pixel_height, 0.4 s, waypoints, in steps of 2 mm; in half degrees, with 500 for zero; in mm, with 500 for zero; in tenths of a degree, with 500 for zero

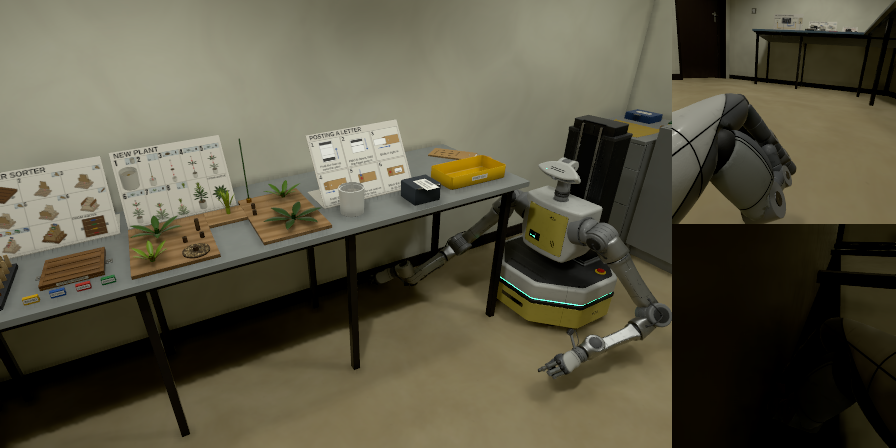R 148 1518 2116, -41 58 71, -87 1 -50, 5, tips 16 36 134, 16 67 136, 7 47 75, -11 43 66. L 772 1415 1303, -75 64 16, 48 38 79, 0, tips 23 -48 87, 19 -52 135, 7 -47 80, -11 -43 71. Base. Camera 1530, -2 47 88, 100 5 0

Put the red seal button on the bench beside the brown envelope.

R374280007500500500495t501516495i503482494m500500496r500501496 L541369057500500500500t500500501i500500500m500500501r500500500
